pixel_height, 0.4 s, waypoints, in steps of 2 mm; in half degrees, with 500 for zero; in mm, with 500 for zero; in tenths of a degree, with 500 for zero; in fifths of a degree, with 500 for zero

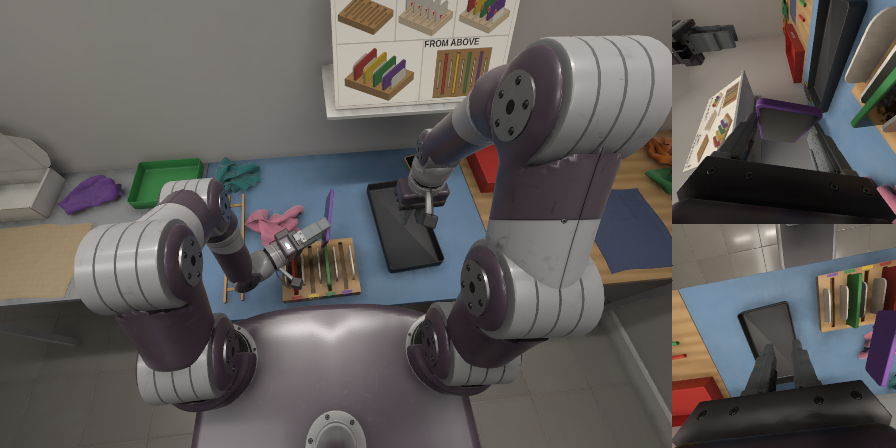R 175 594 357, 1 100 0, -99 1 -12, 24. L -39 681 373, 80 8 60, -23 96 18, 70. Base. Head -3 60. Camera 1665, 0 87 50, 100 0 0

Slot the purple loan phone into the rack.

R379208527501500501500 L324234486488485479486 E500499
